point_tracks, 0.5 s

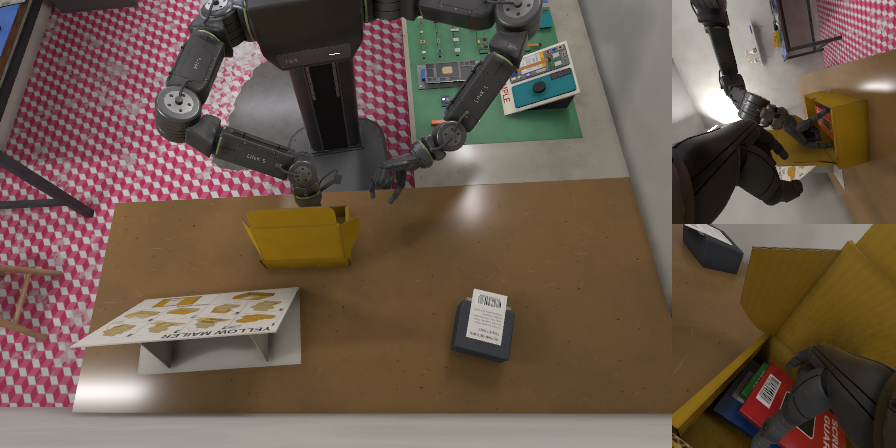R -31 28 1104, 17 38 91, 4 92 -39, 61, tips 13 -10 103, 13 89 104, 5 37 62, -9 33 55, -18 33 50. L 109 -64 1004, -30 94 15, 95 31 -2, 18, tips 13 -18 104, 13 -61 105, 5 -36 62, -9 -34 55, -18 -33 49. Base. Camera 1089, -11 -37 -92
0: (312.7, 215.8, 0.995)
1: (322.6, 219.6, 1.120)
2: (323.4, 248.6, 1.089)
3: (0.013, -0.010, 0.103)
4: (0.013, 0.089, 0.104)
5: (0.005, 0.037, 0.062)
6: (-0.009, 0.033, 0.055)
7: (-0.018, 0.033, 0.050)
10: (397.9, 146.4, 0.985)
11: (388.9, 198.3, 1.003)
12: (373.6, 193.3, 1.004)
13: (0.013, -0.018, 0.104)
14: (0.013, -0.061, 0.105)
15: (0.005, -0.036, 0.062)
16: (-0.009, -0.034, 0.055)
17: (-0.018, -0.033, 0.049)
base: (0.000, 0.000, 0.000)

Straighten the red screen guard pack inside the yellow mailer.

0: (329.7, 219.4, 1.024)
1: (339.3, 222.6, 1.148)
2: (341.4, 251.0, 1.116)
6: (-0.009, 0.033, 0.054)
7: (-0.018, 0.033, 0.049)
10: (398.0, 146.4, 0.985)
11: (389.1, 198.2, 1.003)
12: (373.6, 193.2, 1.004)
13: (0.012, -0.018, 0.104)
14: (0.013, -0.060, 0.105)
15: (0.005, -0.037, 0.062)
17: (-0.018, -0.033, 0.050)
